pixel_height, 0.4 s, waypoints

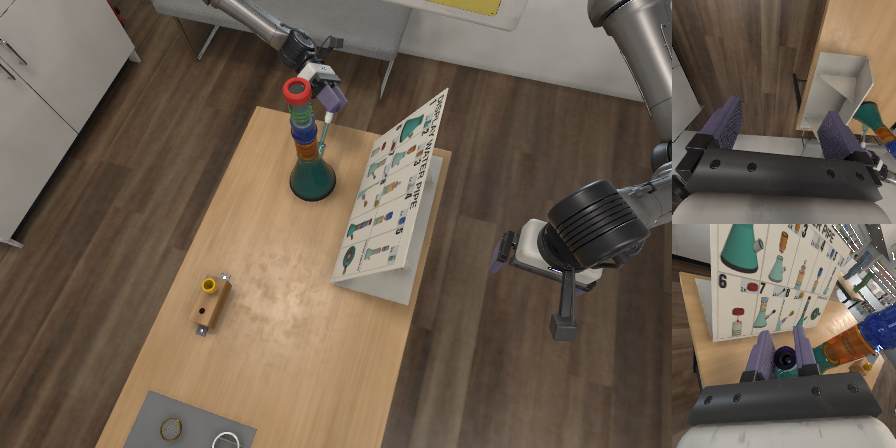R -30 821 672, 55 22 -80, -50 -69 -53, 25. L 266 603 180, 0 100 0, -93 0 37, 94. Base. Camera 991, -3 92 40, 100 4 0

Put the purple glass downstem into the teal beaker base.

R334107162500501500494 L532270388 B500500500
